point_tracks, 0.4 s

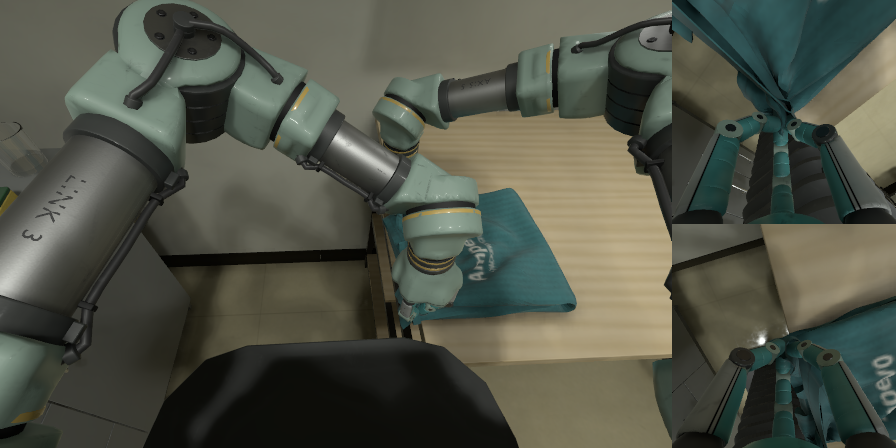R 124 -47 683, 9 52 85, 74 53 -41, 3, tips 0 -6 147, 5 9 147, -11 5 146. L 137 136 531, 11 63 77, 97 10 -22, 1, tips 0 5 147, 9 -7 141, -5 -8 148. Base. Head -3 50. Camera 537, 0 -64 -77
0: (397.8, 162.1, 0.581)
1: (389.4, 198.1, 0.688)
2: (398.2, 203.5, 0.679)
3: (0.000, -0.006, 0.147)
4: (0.005, 0.009, 0.147)
5: (-0.011, 0.005, 0.146)
10: (426.8, 267.3, 0.439)
11: (425.3, 306.8, 0.529)
12: (412.0, 304.8, 0.533)
13: (0.000, 0.005, 0.147)
14: (0.009, -0.007, 0.141)
15: (-0.005, -0.008, 0.148)
base: (0.000, 0.000, 0.000)
head: (-0.052, 0.873)

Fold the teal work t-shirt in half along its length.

0: (404.9, 161.4, 0.582)
1: (387.0, 192.2, 0.697)
2: (412.7, 208.0, 0.671)
3: (0.000, 0.028, 0.121)
4: (-0.030, -0.018, 0.108)
5: (0.026, -0.015, 0.111)
10: (435.5, 267.6, 0.439)
11: (445.5, 309.0, 0.525)
12: (406.8, 303.2, 0.538)
13: (0.000, -0.028, 0.120)
14: (-0.018, 0.010, 0.118)
15: (0.033, 0.019, 0.105)
base: (0.000, 0.009, 0.000)
head: (-0.050, 0.873)
